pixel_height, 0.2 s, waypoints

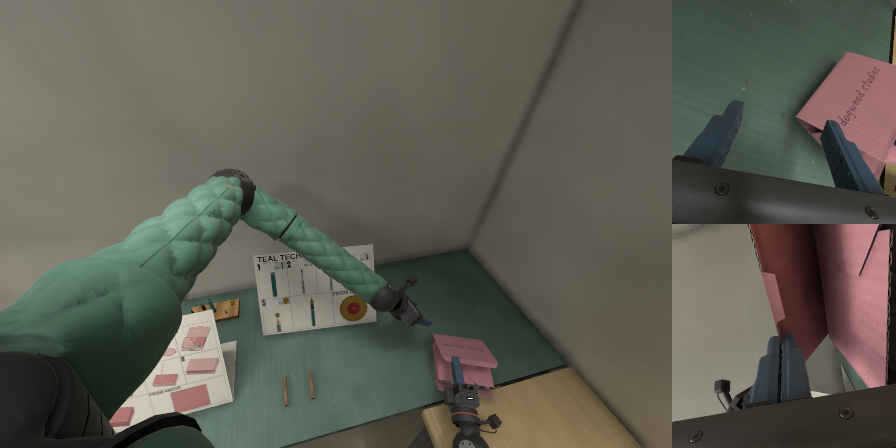R 356 817 334, 14 -7 99, 1 100 7, 0. L 280 785 475, 71 69 15, 34 -15 -93, 70. Base. Camera 910, 0 64 77, 100 0 0

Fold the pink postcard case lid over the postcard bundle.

R454361093500500500499 L422326111506514497462 B500500500
